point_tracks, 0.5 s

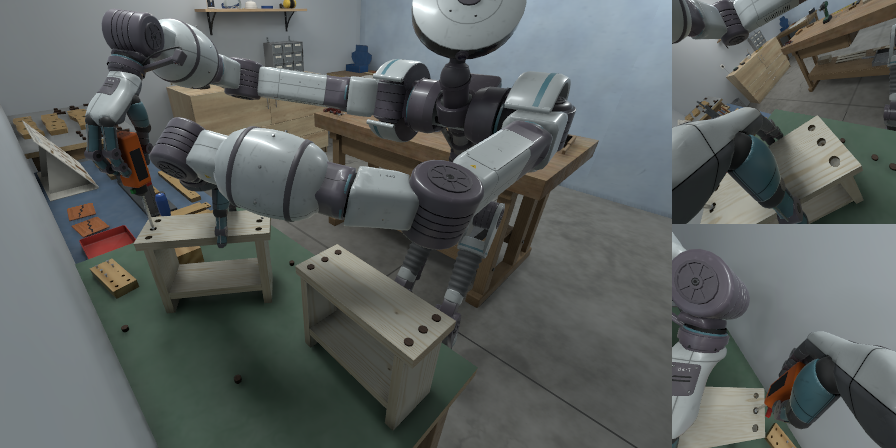R -416 -127 706, 0 84 55, -32 52 -79, 36, tips 20 31 153, 30 88 155, 5 88 154. L -260 -3 810, 0 84 54, 15 53 -83, 119, tips 21 14 152, 30 -130 153, 6 -130 155. Base. Camera 646, 0 -85 -53
0: (111.2, 100.7, 0.641)
1: (142.6, 156.0, 0.729)
2: (120.9, 166.4, 0.684)
3: (0.020, 0.031, 0.153)
4: (0.030, 0.088, 0.155)
5: (0.005, 0.088, 0.154)
10: (215.3, 174.9, 0.746)
11: (220.7, 238.5, 0.752)
12: (227.9, 207.2, 0.868)
13: (0.021, 0.014, 0.152)
14: (0.030, -0.130, 0.153)
15: (0.006, -0.130, 0.155)
base: (0.000, 0.000, 0.000)

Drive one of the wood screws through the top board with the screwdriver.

0: (110.1, 96.7, 0.637)
1: (138.9, 154.0, 0.719)
2: (122.9, 161.5, 0.687)
3: (0.023, 0.053, 0.146)
4: (0.030, 0.076, 0.152)
5: (0.006, 0.078, 0.151)
10: (215.5, 174.7, 0.746)
11: (221.0, 238.3, 0.752)
12: (228.1, 207.0, 0.868)
13: (0.022, 0.014, 0.152)
